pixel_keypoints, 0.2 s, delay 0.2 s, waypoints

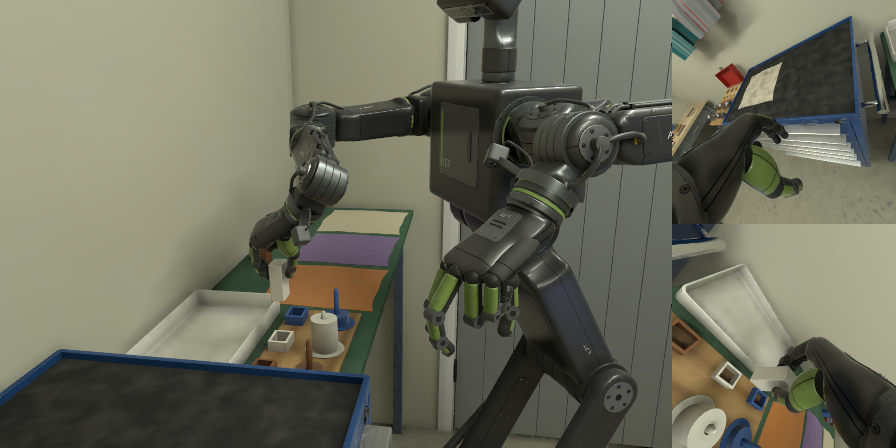R -103 85 1103, 11 75 65, -98 -3 20, 20, tips 15 29 124, 24 64 125, 6 64 125, -10 43 56, -22 42 51. L 147 116 650, 2 96 27, 91 -13 39, 64, tips 15 -7 125, 24 -86 125, 6 -86 125, -10 -40 66, -22 -39 60. Base. Camera 532, -2 -96 -28

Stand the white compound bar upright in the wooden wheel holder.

R431520497450593498436592496t502517495i499491497m500491496r500499500l500500500 L641500499669648501601673498t500500500i500500500m500500500r500500500l500500500 B500500500
